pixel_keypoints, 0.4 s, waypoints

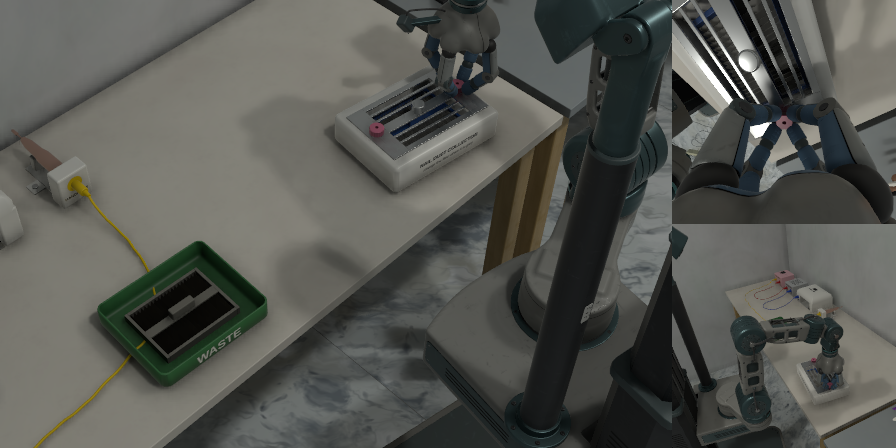R 198 -233 1809, -1 66 75, 54 -63 56, 17, tips 0 -18 157, 18 0 156, 0 19 157, -18 0 156. Camera 1290, 1 -66 -75

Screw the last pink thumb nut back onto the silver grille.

R627198500613286505626285494t500517491i477500487m500477486r522500487
